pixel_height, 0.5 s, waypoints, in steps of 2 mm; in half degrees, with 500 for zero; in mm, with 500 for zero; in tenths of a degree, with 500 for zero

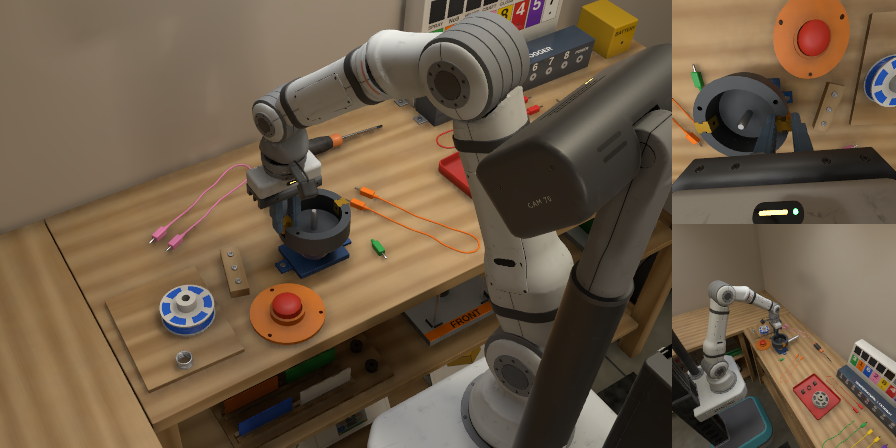R -60 960 960, 0 100 0, -85 0 -53, 18. Base. Camera 1920, 2 71 71, 100 -2 0

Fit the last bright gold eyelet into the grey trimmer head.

R285223477500500500482 B500500500
